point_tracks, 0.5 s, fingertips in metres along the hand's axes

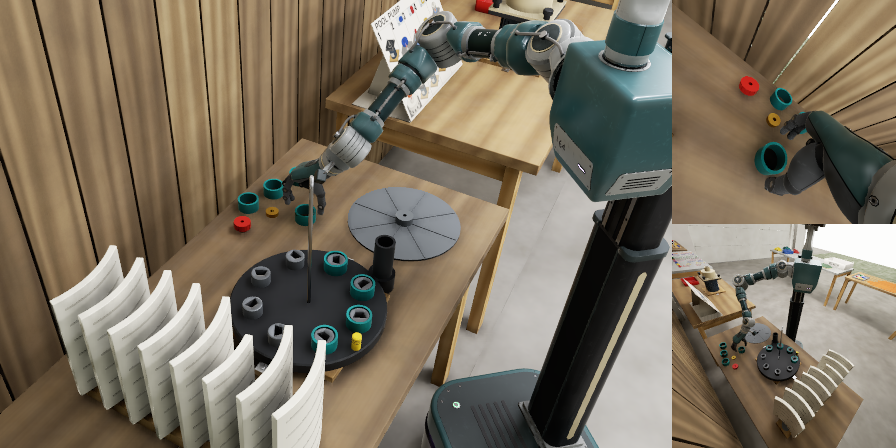R -75 -49 1687, -4 76 65, -88 -34 34, 71, tips 15 4 125, 24 90 126, 6 90 126, -10 40 66, -21 39 60. Base. Camera 1801, 4 -76 -64
0: (304.8, 162.3, 1.609)
1: (320.3, 209.0, 1.671)
2: (288.0, 196.6, 1.702)
3 thumb: (0.015, 0.004, 0.125)
4 index: (0.024, 0.090, 0.126)
5 middle: (0.006, 0.090, 0.126)
6 ring: (-0.010, 0.040, 0.066)
7 little: (-0.021, 0.039, 0.060)
base: (0.000, 0.000, 0.000)

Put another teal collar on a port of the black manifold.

0: (305.4, 167.2, 1.616)
1: (318.5, 212.6, 1.680)
2: (290.8, 201.9, 1.707)
3 thumb: (0.015, 0.009, 0.125)
4 index: (0.023, 0.083, 0.126)
5 middle: (0.006, 0.081, 0.126)
